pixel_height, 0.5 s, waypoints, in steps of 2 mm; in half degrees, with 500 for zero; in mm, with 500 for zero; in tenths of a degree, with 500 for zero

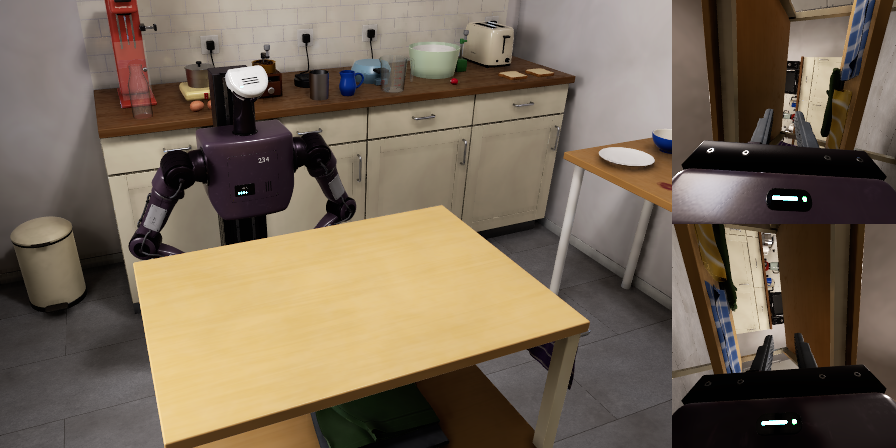R -266 1070 1478, 54 -36 -76, -14 -93 34, 29. L -86 1071 1550, 15 -36 -92, 14 93 -34, 30. Base. Camera 1597, 0 47 88, 100 0 0

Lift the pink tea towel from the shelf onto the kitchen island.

R249305263500500500500 L308292263500500500500 B500645499
